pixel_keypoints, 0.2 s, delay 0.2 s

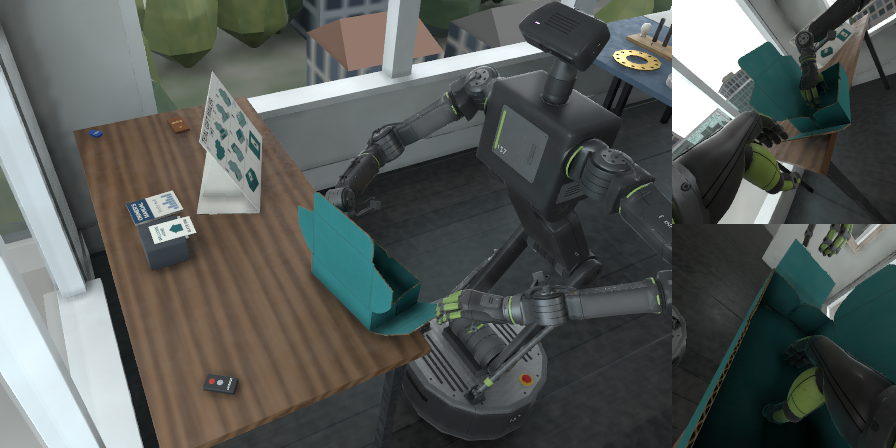R 52 149 1516, -9 77 63, 44 60 -67, 77, tips 16 0 124, 21 91 125, 4 92 125, -12 92 121, -27 93 108. L 275 220 1281, -40 59 70, 84 54 2, 55, tips 15 -12 125, 21 -81 126, 4 -82 125, -13 -83 121, -27 -84 109. Base. Camera 1134, 3 -75 -66

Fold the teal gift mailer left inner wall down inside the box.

R523536507511568505526600510t499504500i500500501m500500500r500500500l500501499 L640632519633686515602660523t500501500i500500500m500500500l500500500 B500500500
